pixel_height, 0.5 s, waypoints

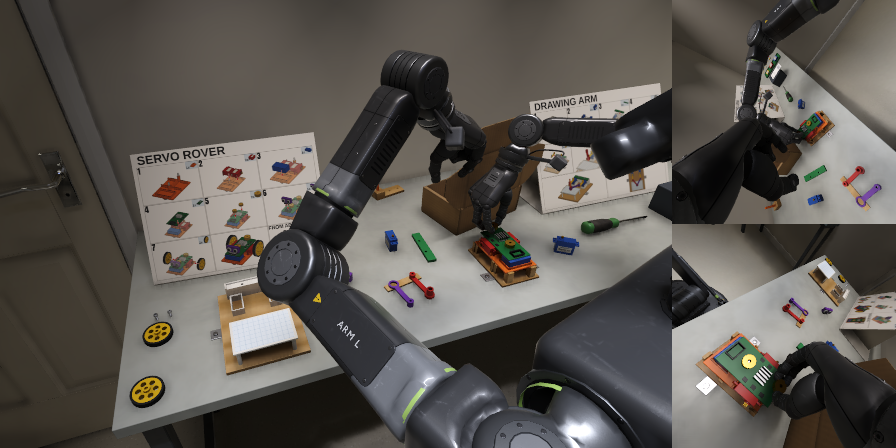R 343 587 817, 17 98 9, -87 19 -45, 12, tips 15 31 124, 25 59 126, 6 59 125, -10 43 56, -22 42 51. L 186 366 666, -9 95 29, -95 0 -30, 22, tips 15 -21 124, 16 -72 125, 6 -44 74, -10 -40 66, -22 -39 59. Base. Camera 667, -2 57 82, 100 4 0

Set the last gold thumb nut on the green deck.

R493223079493500514488t502519494i497490496m499491496r500500500l500500500 L449173301500500501501t500500500i500501500m500500500r500500500l500500500 B500500500
